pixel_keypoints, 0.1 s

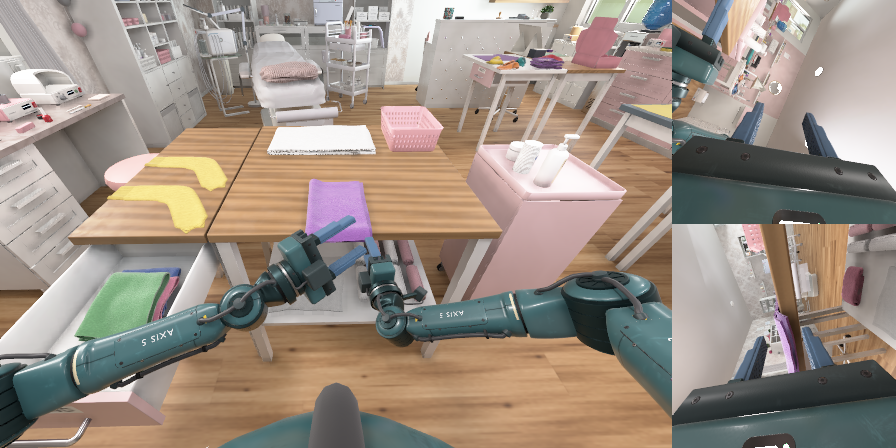R 83 66 668, -15 -61 78, 2 78 62, 50. L 30 23 472, 80 -50 34, -34 -84 -43, 55. Base. Head 0 40. Camera 1281, 0 -77 -64

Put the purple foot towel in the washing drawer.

R545595500533523500531553500 L460575555499490584512536584
